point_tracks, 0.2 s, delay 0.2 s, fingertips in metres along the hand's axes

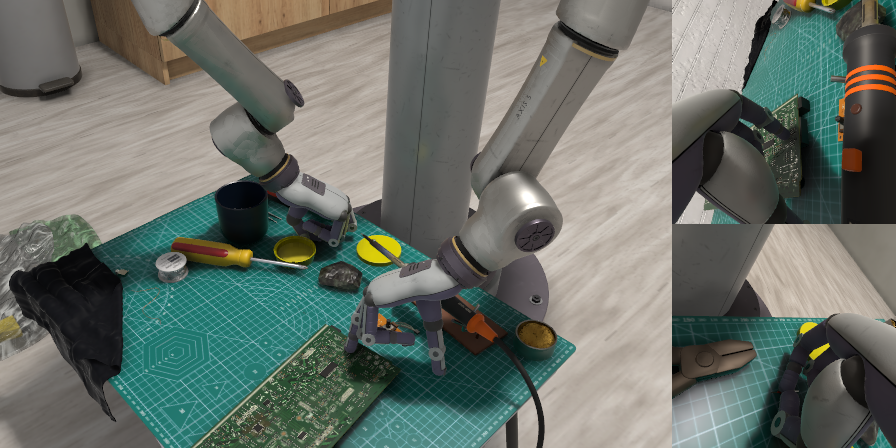R -20 35 1079, 0 80 60, 100 4 -5, 0, tips 17 43 112, 23 55 113, 5 32 79, -11 28 70. L 69 167 832, -12 94 33, 97 19 -17, 67, tips 17 12 136, 27 -105 140, 6 -37 99, -11 -30 88. Camera 956, 0 -80 -60
0: (322.6, 183.9, 1.008)
1: (317.2, 243.9, 1.080)
2: (329.2, 244.4, 1.079)
3 thumb: (0.017, 0.043, 0.112)
4 index: (0.023, 0.055, 0.113)
5 middle: (0.005, 0.032, 0.079)
6 ring: (-0.011, 0.028, 0.070)
10: (403.6, 267.9, 0.792)
11: (422.2, 360.6, 0.824)
12: (356.0, 345.8, 0.839)
13 thumb: (0.017, 0.012, 0.136)
14 index: (0.027, -0.105, 0.140)
15 middle: (0.006, -0.037, 0.099)
16 ring: (-0.011, -0.030, 0.088)

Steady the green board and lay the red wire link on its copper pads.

0: (322.0, 167.8, 0.987)
1: (316.6, 230.1, 1.059)
2: (328.8, 230.7, 1.058)
3 thumb: (0.018, 0.049, 0.110)
4 index: (0.023, 0.052, 0.111)
10: (402.9, 269.5, 0.794)
11: (421.8, 361.6, 0.826)
12: (357.6, 347.8, 0.841)
14 index: (0.026, -0.099, 0.140)
15 middle: (0.005, -0.037, 0.099)
16 ring: (-0.011, -0.030, 0.089)
